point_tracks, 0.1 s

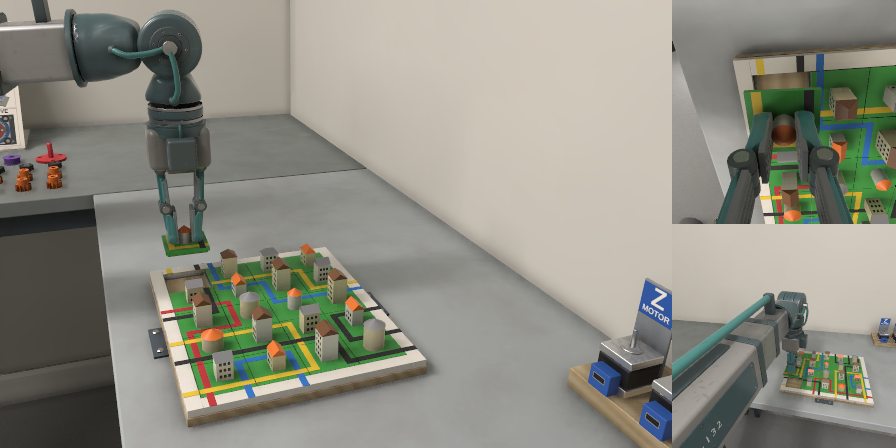R -192 6 808, -2 92 38, 94 -11 32, 16. Base. Camera 404, 2 -93 -38
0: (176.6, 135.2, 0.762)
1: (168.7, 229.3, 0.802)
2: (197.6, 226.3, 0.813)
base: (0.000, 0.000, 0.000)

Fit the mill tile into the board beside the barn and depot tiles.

0: (177.8, 161.4, 0.769)
1: (176.2, 252.8, 0.811)
2: (192.4, 250.8, 0.818)
